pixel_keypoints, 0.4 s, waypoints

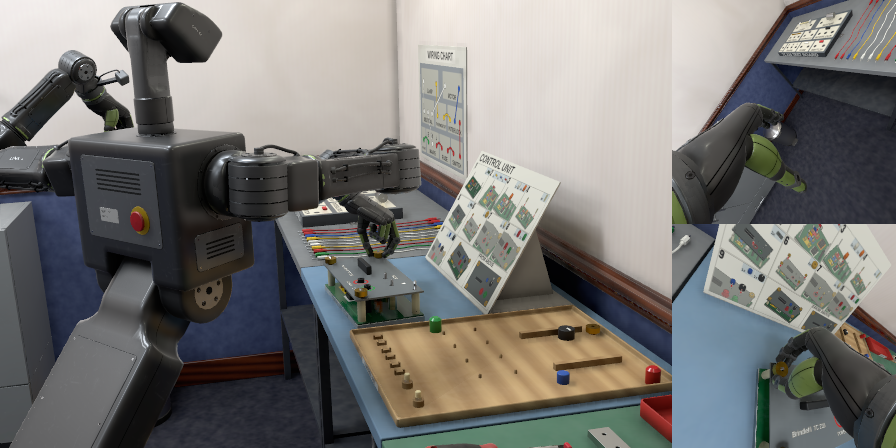R 95 61 1746, 5 97 24, 99 -1 -17, 18, tips 15 30 124, 23 63 125, 6 63 125, -10 43 56, -22 42 51. L -522 -186 1864, 5 97 24, -31 24 -92, 96, tips 15 12 123, 21 -106 124, 4 -106 125, -13 -107 122, -28 -104 102. Base. Camera 579, -5 -97 -25

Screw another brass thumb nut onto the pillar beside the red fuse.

R539461500539537503545540496t501515496i499493498m500493497r500500500l500500500 L279309500 B500500500
